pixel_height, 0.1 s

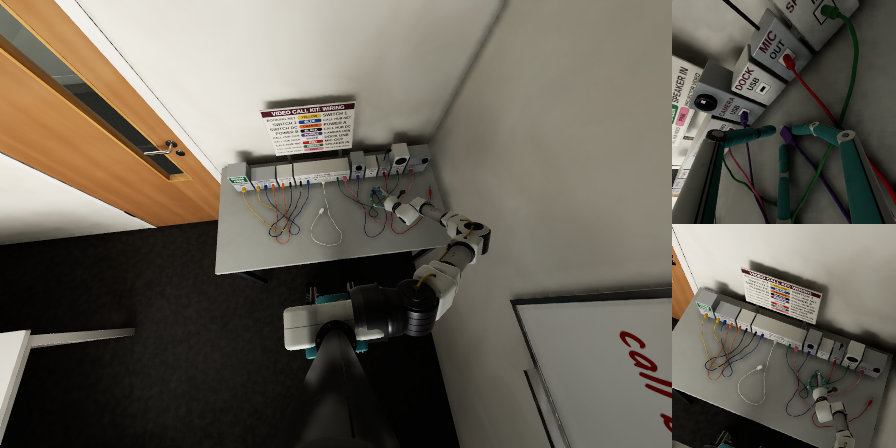R 217 1184 656, -43 53 73, 27 85 -45, 28, tips 0 -21 199, 18 10 199, -17 10 200. Base. Camera 1202, 0 93 36, 100 1 0

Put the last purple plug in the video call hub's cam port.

R373191017500500500495t500505500i495498500m505498500 B500500500
